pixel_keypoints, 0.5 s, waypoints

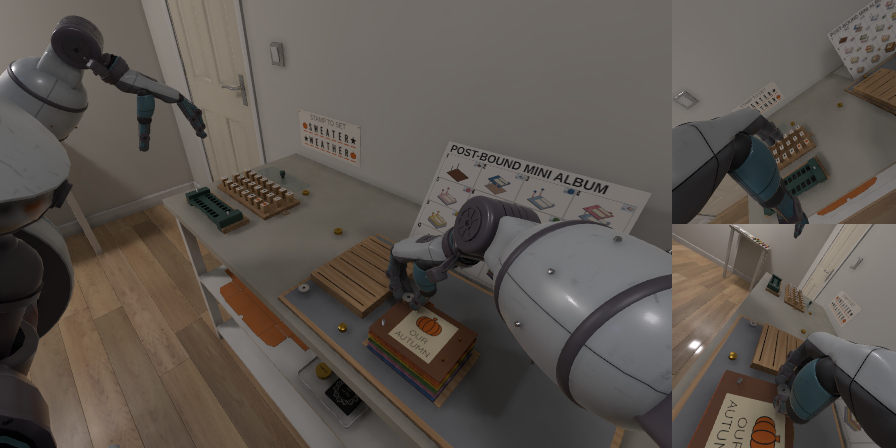R 145 140 649, 1 83 56, -49 -49 72, 14, tips 22 40 153, 33 75 154, 9 74 154. L -415 -220 842, 3 83 55, -76 38 -53, 119, tips 21 14 152, 30 -130 154, 6 -130 154. Base. Camera 1353, -3 -83 -55

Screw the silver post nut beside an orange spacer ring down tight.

R578535494572611503570600490t500521494i498490497m500490496 L322296500309380500364361500 B500500500
